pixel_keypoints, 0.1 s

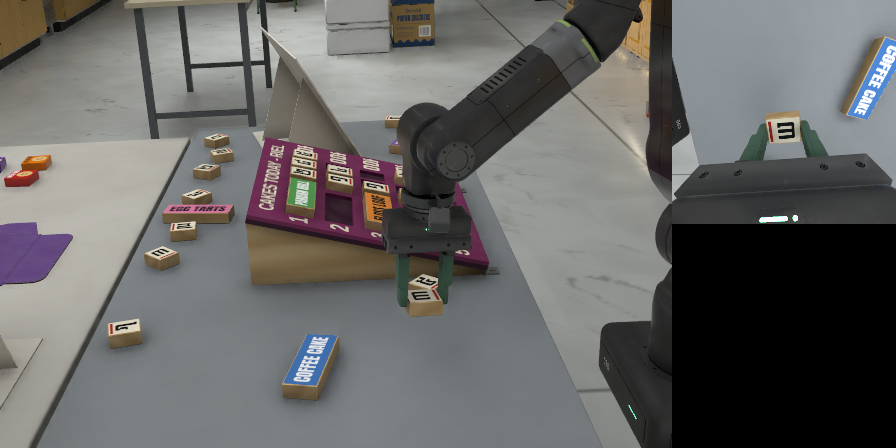R 118 97 1211, -1 93 37, -99 5 -15, 45. Base. Camera 1424, -5 -93 -38

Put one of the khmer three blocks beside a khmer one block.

R611451542622569539586570542 B500500500
